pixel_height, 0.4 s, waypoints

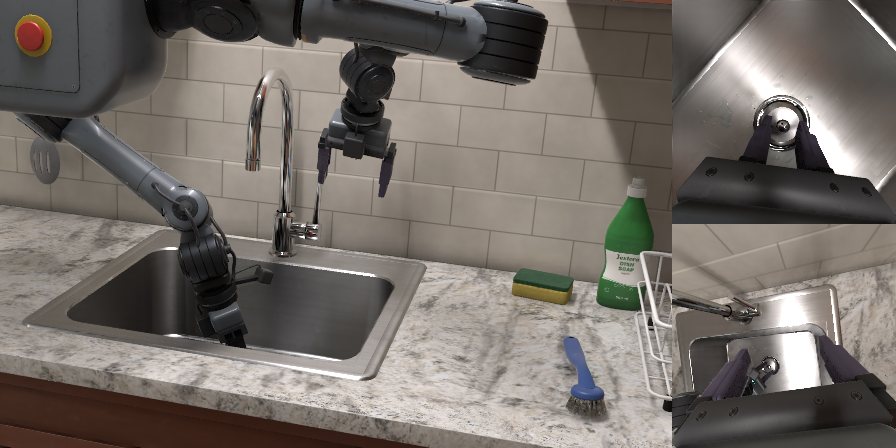R 50 379 1496, -4 92 39, 97 12 -19, 94. L -123 694 1425, 32 94 10, 30 0 -95, 34. Base. Camera 733, 2 29 96, 100 -5 0

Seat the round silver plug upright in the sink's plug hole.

R352179353 L222319121500500500559 B500500500
